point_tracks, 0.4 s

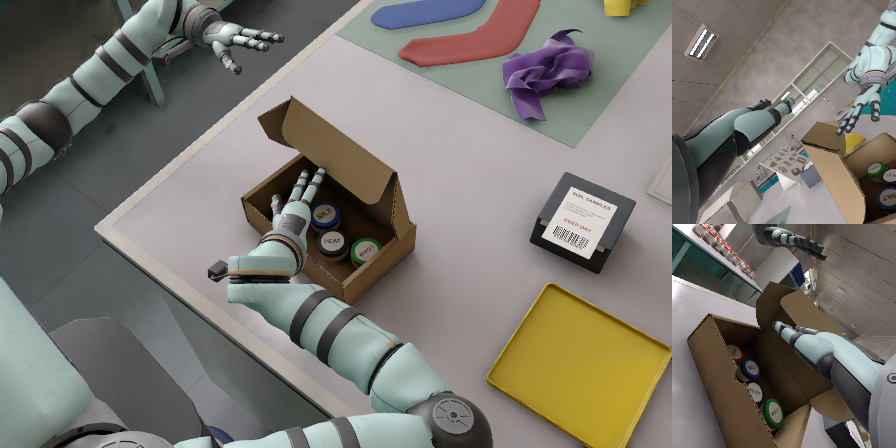R -49 10 976, 17 21 96, 26 -95 16, 40, tips 58 74 73, 29 120 81, 5 132 82. L -117 -230 1016, 64 74 20, -48 18 86, 42, tips 58 -73 73, 29 -123 78, 5 -132 82. Base. Camera 924, -6 -57 -82
0: (282.4, 211.6, 0.861)
1: (297.2, 249.1, 0.972)
2: (307.8, 211.1, 0.981)
3: (0.058, 0.074, 0.073)
4: (0.029, 0.120, 0.081)
5: (0.005, 0.132, 0.082)
10: (207.2, 13.4, 0.992)
11: (252.5, 82.6, 1.043)
12: (267.7, 67.6, 0.990)
13: (0.058, -0.073, 0.073)
14: (0.029, -0.123, 0.078)
15: (0.005, -0.132, 0.082)
base: (0.000, 0.000, 0.000)

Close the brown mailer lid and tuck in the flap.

0: (285.5, 210.0, 0.865)
1: (299.6, 248.1, 0.975)
2: (310.3, 210.4, 0.986)
3: (0.058, 0.073, 0.073)
4: (0.029, 0.122, 0.078)
10: (207.3, 13.4, 0.992)
11: (252.6, 82.6, 1.043)
12: (267.7, 67.6, 0.990)
